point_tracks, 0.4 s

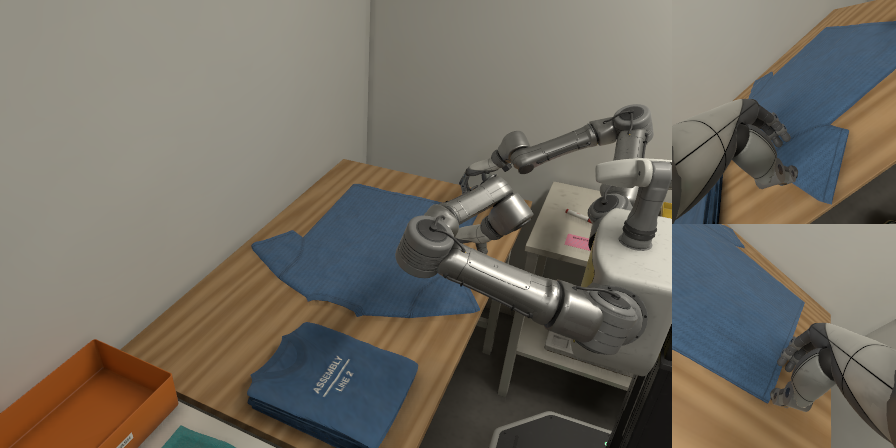R 489 -103 2009, 1 84 54, -90 -23 38, 36, tips 14 24 134, 24 77 135, 7 76 135, -11 76 131. L 353 107 1568, 0 84 53, 83 30 -47, 40, tips 14 -22 134, 24 -78 135, 6 -78 135, -11 -78 131. Base. Camera 1073, -1 -84 -54
0: (478.0, 163.2, 1.945)
1: (481.7, 195.5, 1.999)
2: (465.9, 192.2, 2.020)
3: (0.014, 0.024, 0.134)
4: (0.024, 0.077, 0.135)
5: (0.007, 0.076, 0.135)
6: (-0.011, 0.076, 0.131)
10: (468.8, 225.2, 1.504)
11: (473.7, 265.5, 1.554)
12: (453.4, 258.4, 1.582)
13: (0.014, -0.022, 0.134)
14: (0.024, -0.078, 0.135)
15: (0.006, -0.078, 0.135)
16: (-0.011, -0.078, 0.131)
base: (0.000, 0.000, 0.000)

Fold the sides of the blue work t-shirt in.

0: (477.1, 167.4, 1.954)
1: (478.5, 198.9, 2.011)
2: (467.4, 196.5, 2.026)
3: (0.016, 0.041, 0.130)
4: (0.024, 0.067, 0.134)
5: (0.007, 0.071, 0.134)
6: (-0.011, 0.075, 0.131)
10: (473.2, 241.4, 1.519)
11: (474.1, 279.6, 1.574)
12: (461.5, 274.8, 1.592)
13: (0.015, -0.041, 0.130)
14: (0.024, -0.067, 0.133)
15: (0.006, -0.070, 0.133)
16: (-0.011, -0.075, 0.131)
base: (0.000, 0.000, -0.001)
